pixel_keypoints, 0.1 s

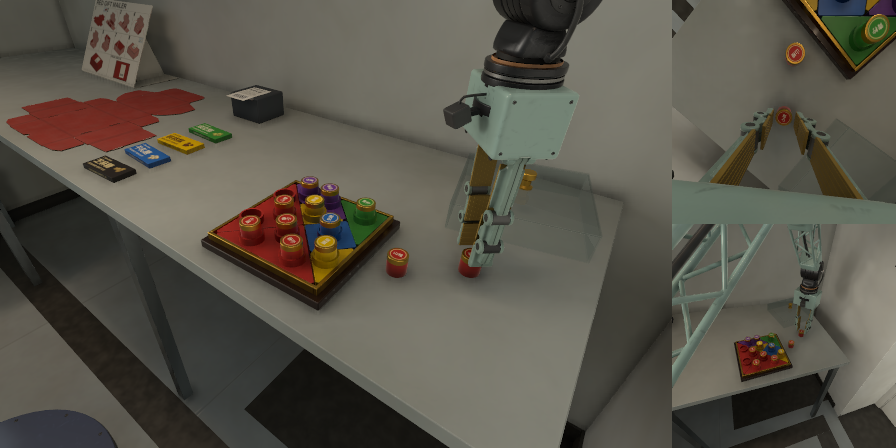R 216 27 586, -1 82 57, -4 -57 82, 42. Base. Camera 1236, 1 -82 -57

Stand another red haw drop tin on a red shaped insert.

R655435517644556516630519515 B500500500
